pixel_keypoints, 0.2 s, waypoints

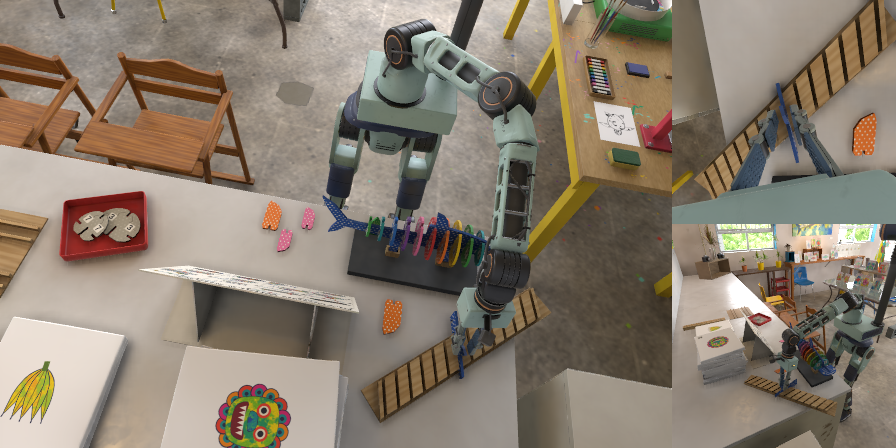R 290 274 1089, -8 69 72, -100 -3 -8, 24. Base. Camera 1100, 9 -54 -83

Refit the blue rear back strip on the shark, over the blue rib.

R642638507635682506616682506 B500501500
